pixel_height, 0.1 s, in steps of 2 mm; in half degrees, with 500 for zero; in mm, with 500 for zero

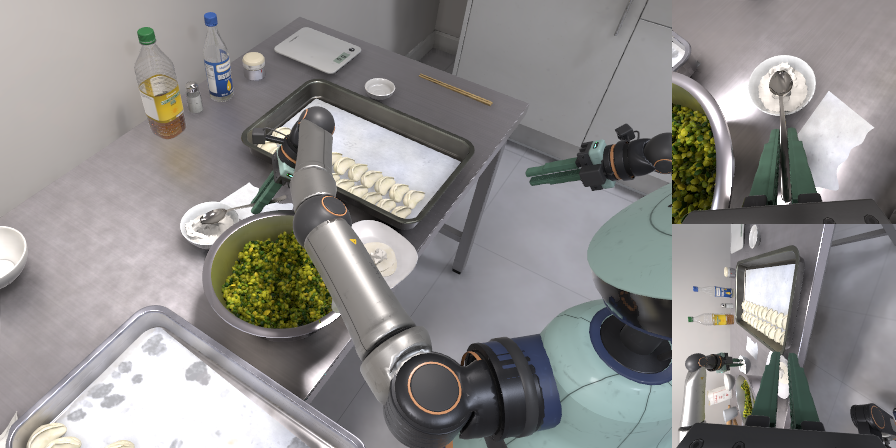R 404 739 792, -68 62 39, 54 79 -30, 10. L -140 856 809, -54 83 -14, -16 6 99, 10. Camera 1687, 2 75 67, 100 -3 0

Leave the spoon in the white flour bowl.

R534175474 L255206413499501500490
